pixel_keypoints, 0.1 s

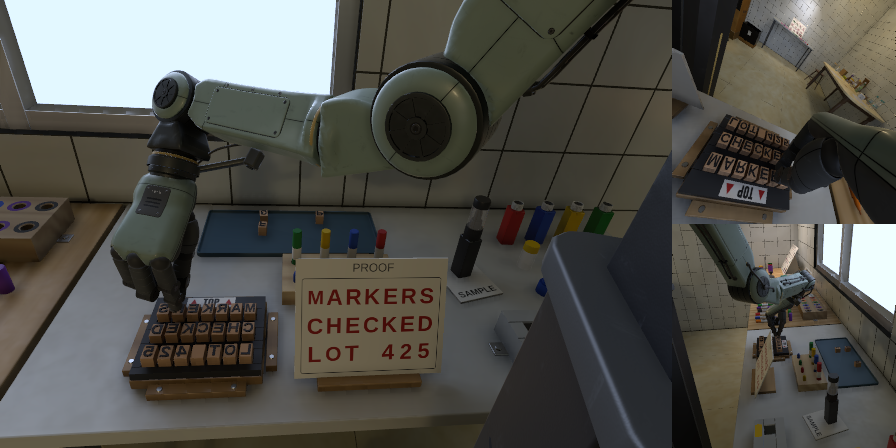R -222 100 561, -8 84 54, -20 52 -83, 0, tips 18 49 149, 23 64 151, 8 53 81, -13 50 72. Base. Camera 470, 8 -84 -54

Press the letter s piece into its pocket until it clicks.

R327498501343599501336614501t501507498i500493498m500500502r500500502 B500500500
